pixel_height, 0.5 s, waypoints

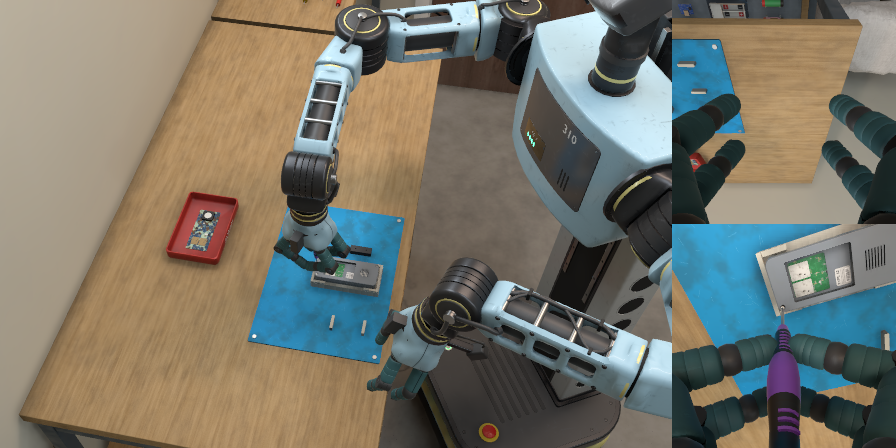R -41 1052 740, 1 100 -1, 89 -1 -45, 3, tips 18 -10 107, 19 9 108, -19 5 109, -19 -5 109. L 78 957 497, -34 94 7, -19 0 -98, 58, tips 19 37 131, 19 -36 131, -19 -37 131, -19 36 131. Base. Camera 1135, 0 79 62, 100 0 0

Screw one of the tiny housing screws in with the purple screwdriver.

R323258086499349500497t499510492i508485487m500483483r500517483 L389364178500500500501t500500500i500500500m500500500r500500500
